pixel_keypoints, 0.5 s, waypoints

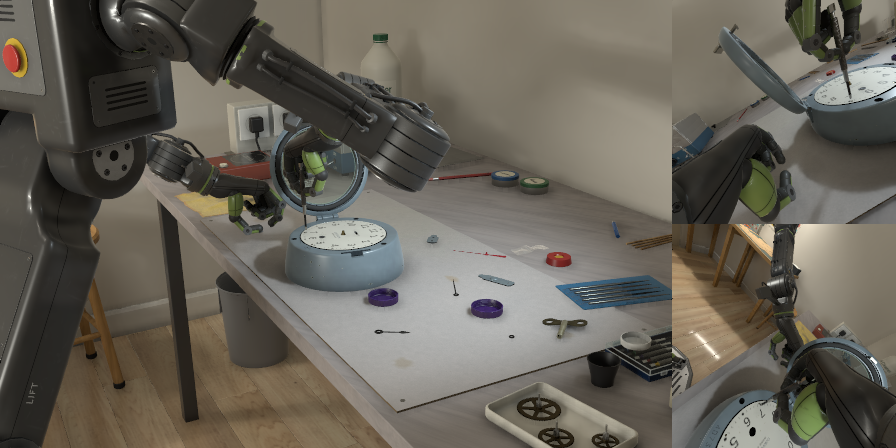R -55 -48 1440, 0 91 41, -64 -31 70, 0, tips 17 35 107, 19 53 108, 7 45 63, -10 43 56, -22 41 51. L -129 13 1586, 40 89 22, -86 45 -23, 3, tips 17 -34 107, 18 -60 107, 6 -43 74, -10 -40 66, -21 -39 59. Base. Camera 554, -4 -94 -33

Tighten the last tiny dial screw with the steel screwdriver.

R469355507471456506459456494t502513493i503488492r500500500l501500501 L404423500425514500437504501t500500500i500500500m500500499r500500500l500500500 B500500500
